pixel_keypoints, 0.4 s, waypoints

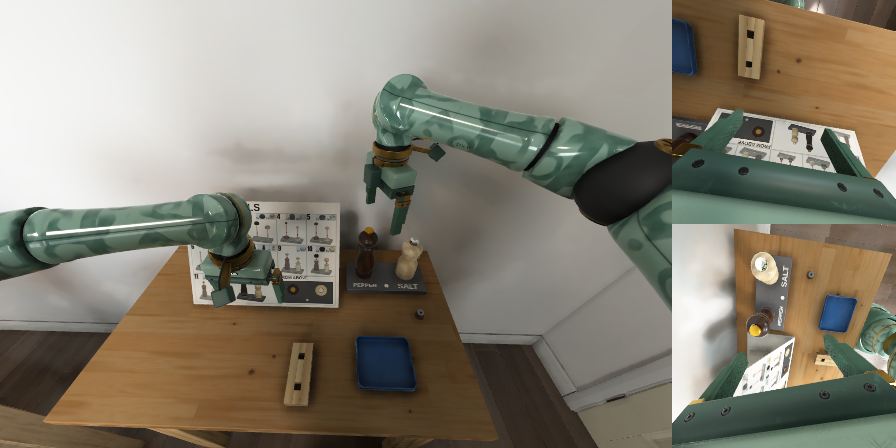R 101 -25 491, 1 77 64, 32 61 -73, 106. L -175 148 471, 0 75 67, -100 -5 5, 109. Base. Camera 603, 0 -76 -65

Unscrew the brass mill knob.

R549411557545473501539495603 L432554489430565564461611503
